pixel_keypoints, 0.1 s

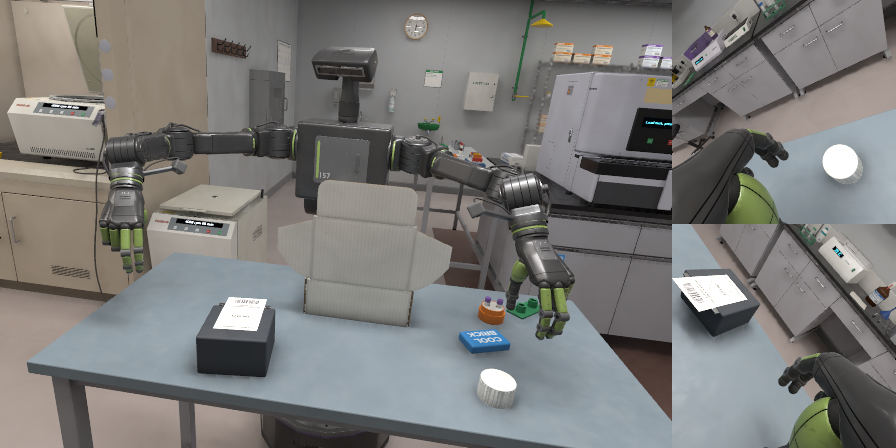R -403 68 849, -7 95 32, 31 32 -90, 68, tips 15 5 124, 24 89 125, 6 88 125, -10 40 66, -22 39 60. L 335 162 734, -8 95 32, -24 -33 91, 76, tips 15 -1 125, 24 -92 125, 6 -92 125, -10 -40 66, -21 -39 59. Base. Camera 1342, 7 -95 -31

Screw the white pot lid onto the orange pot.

R296463500304535503298563497t500500500i500500500m500501500r500500500l500500500 L705542500672616500708660500t500500500i500500500m500501501r500500499l500500500 B501502455
